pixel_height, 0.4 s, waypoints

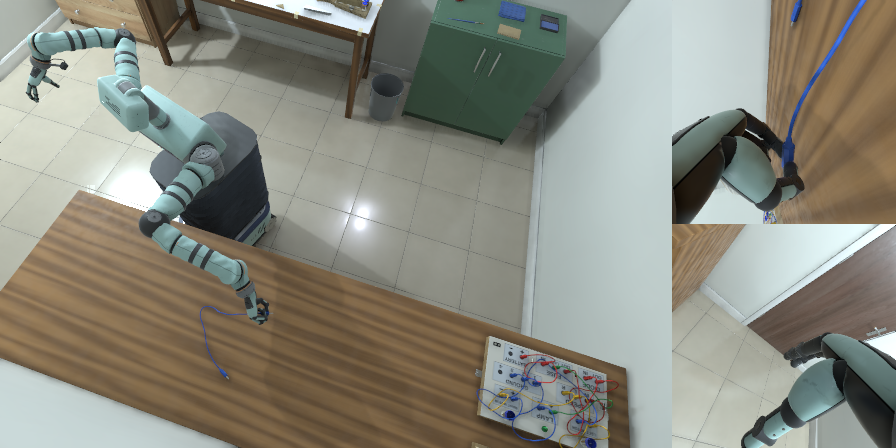R -1095 1197 1180, -11 99 10, -58 1 -81, 81, tips 13 -10 103, 18 89 104, 3 90 105. L -136 1298 320, 69 72 -2, 2 1 100, 2, tips 15 -28 91, 15 -48 92, 6 -37 53. Base. Camera 1384, 6 89 46, 100 -7 0

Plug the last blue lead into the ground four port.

R046092187 L290294064501468500498t503478485i505520484m500500500 B500500500
